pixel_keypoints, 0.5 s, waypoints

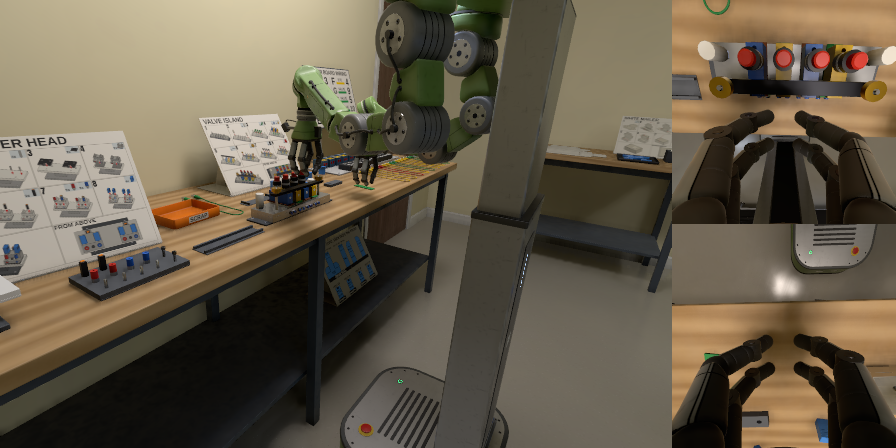R 107 -162 1444, -4 94 34, -55 26 -80, 22, tips 18 -19 146, 18 19 147, -18 19 147, -18 -19 147. L -92 -166 1192, -4 94 34, 55 -26 80, 22, tips 18 19 147, 18 -19 147, -18 -19 147, -18 19 147. Base. Camera 397, 4 -94 -34

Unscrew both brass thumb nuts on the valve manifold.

R530390503530436506524440500t500500501i500501500m500500500r500500500 L470365503472423500466425506t500500500i500500499m500500499r500500499 B500500500
